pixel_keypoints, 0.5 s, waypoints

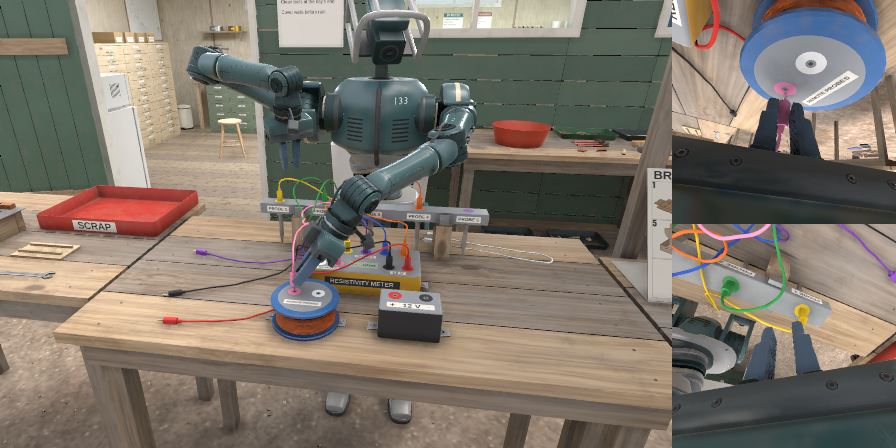R -117 -155 1099, -1 82 57, -90 24 -37, 19. L -75 106 867, -58 77 26, 13 40 -91, 14. Base. Camera 539, 0 -92 -40

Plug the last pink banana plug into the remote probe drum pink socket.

L496518506463589513462581499 B500500500
